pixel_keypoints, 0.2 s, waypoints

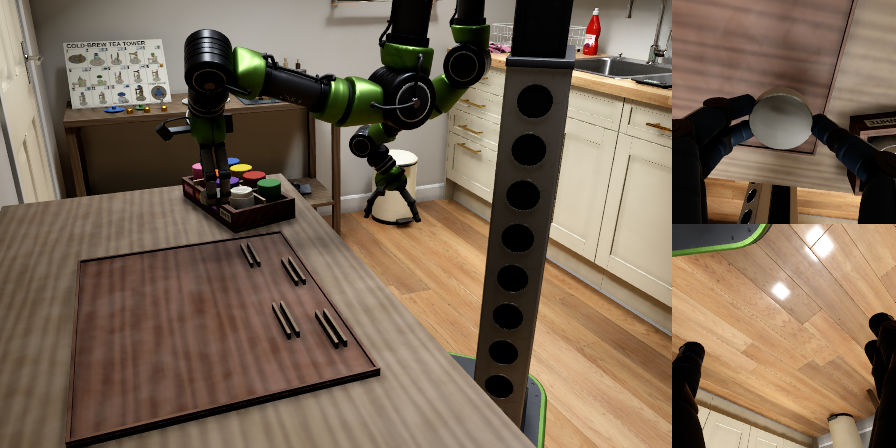R 162 -27 1718, 8 85 52, -93 -12 34, 126, tips 0 -75 146, 12 74 147, -12 74 147. L -213 -57 1037, 2 93 35, -37 -32 87, 41, tips 0 28 144, 12 -30 146, -12 -30 146. Base. Camera 1308, 0 -92 -39

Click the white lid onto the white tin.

R553429500i500500500m500500500 L384334570389425560390435574t500474491i500524493m500525493 B500500500
